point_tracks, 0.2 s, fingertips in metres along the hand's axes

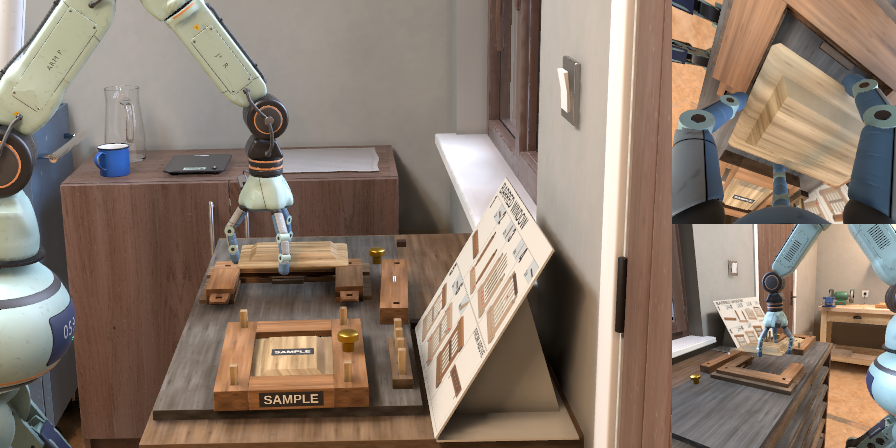R -124 56 1993, -1 96 27, 100 0 2, 124, tips 0 -52 149, 71 33 145, -72 33 145. Base. Camera 672, -2 -97 -26
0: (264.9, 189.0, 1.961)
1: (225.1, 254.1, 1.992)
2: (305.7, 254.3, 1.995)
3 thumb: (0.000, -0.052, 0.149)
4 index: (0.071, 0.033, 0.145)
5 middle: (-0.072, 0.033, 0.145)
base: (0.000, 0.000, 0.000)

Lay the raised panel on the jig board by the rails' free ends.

0: (255.7, 198.1, 1.906)
1: (219.3, 264.8, 1.938)
2: (293.5, 265.4, 1.938)
3 thumb: (0.000, -0.046, 0.149)
4 index: (0.005, 0.022, 0.141)
5 middle: (-0.006, 0.022, 0.142)
